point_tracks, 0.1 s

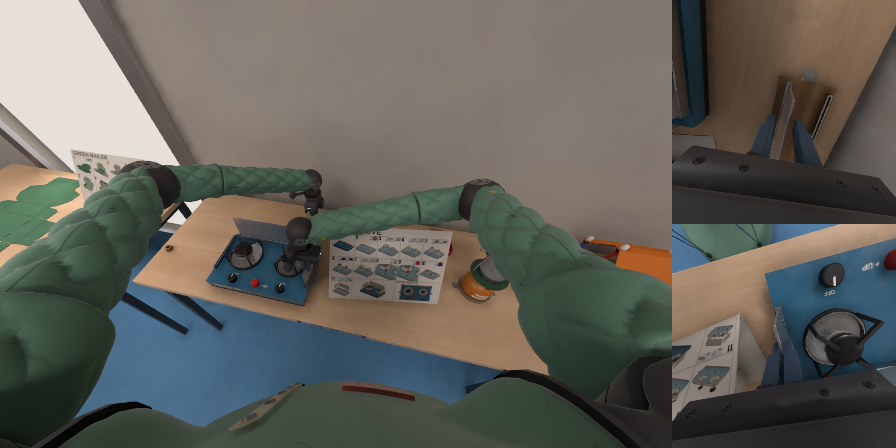R -107 158 824, 0 65 76, -98 -17 14, 2. L -98 -36 1043, 0 65 76, 22 -74 63, 26. Base. Head -4 49. Camera 861, 0 -65 -76
0: (302.4, 247.4, 0.733)
1: (308.8, 266.7, 0.823)
2: (302.9, 265.5, 0.826)
10: (311.9, 196.2, 0.952)
11: (315.3, 211.8, 1.057)
12: (312.6, 218.9, 1.028)
base: (0.000, 0.000, 0.000)
head: (-0.068, 0.848)

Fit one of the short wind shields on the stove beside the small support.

0: (302.3, 247.5, 0.734)
1: (314.0, 267.9, 0.821)
2: (297.7, 264.5, 0.830)
10: (311.8, 196.0, 0.951)
11: (314.4, 213.6, 1.049)
12: (313.3, 216.7, 1.036)
